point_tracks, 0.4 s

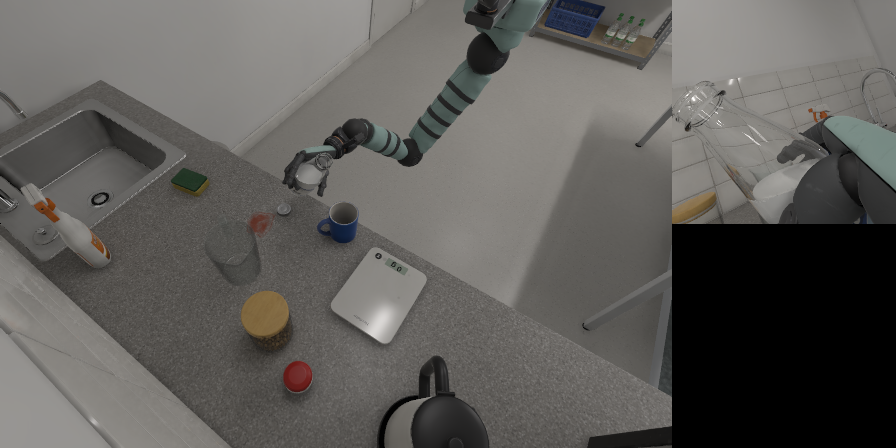R -77 -97 905, -17 95 -25, -89 -26 -38, 58, tips 16 6 126, 25 94 127, 5 65 126, -14 78 121, -37 90 108. Base. Camera 1758, 1 -57 -82
0: (313.7, 142.9, 0.935)
1: (318.8, 189.6, 0.920)
2: (290.7, 180.4, 0.890)
3: (0.016, 0.006, 0.126)
4: (0.025, 0.094, 0.127)
5: (0.005, 0.065, 0.126)
6: (-0.014, 0.078, 0.121)
7: (-0.037, 0.090, 0.108)
base: (0.000, 0.000, 0.000)

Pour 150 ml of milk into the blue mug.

0: (316.2, 143.2, 0.946)
1: (315.1, 189.9, 0.954)
2: (295.4, 182.6, 0.916)
3: (0.016, 0.032, 0.126)
4: (0.026, 0.082, 0.129)
5: (0.005, 0.055, 0.122)
6: (-0.014, 0.076, 0.121)
7: (-0.038, 0.087, 0.109)
